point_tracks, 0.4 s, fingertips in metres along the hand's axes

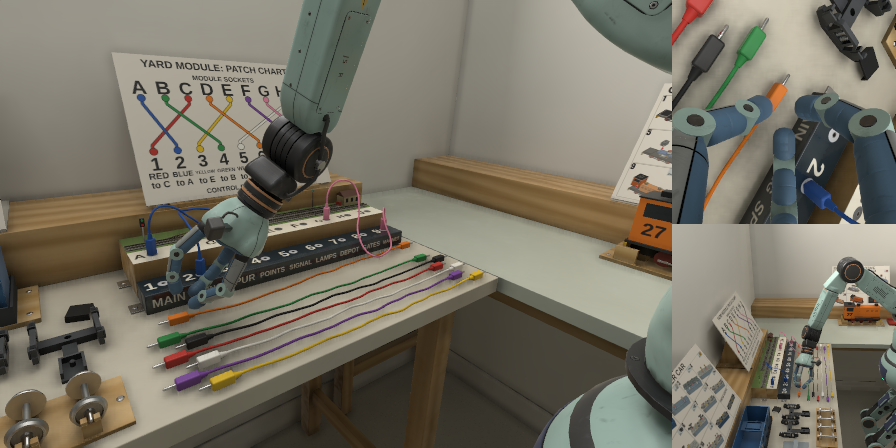R -206 95 557, -61 79 6, -64 -54 54, 20, tips 0 -19 147, 16 9 147, -15 9 147. Base. Camera 326, 4 -94 -33
0: (240.3, 222.7, 0.549)
1: (196.6, 298.8, 0.546)
2: (183.9, 280.8, 0.568)
3 thumb: (0.000, -0.019, 0.147)
4 index: (0.016, 0.009, 0.147)
5 middle: (-0.015, 0.009, 0.147)
base: (0.000, 0.000, 0.000)

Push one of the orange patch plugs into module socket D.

0: (231.8, 232.3, 0.551)
1: (188.2, 309.0, 0.545)
2: (174.8, 290.7, 0.566)
5 middle: (-0.016, 0.009, 0.147)
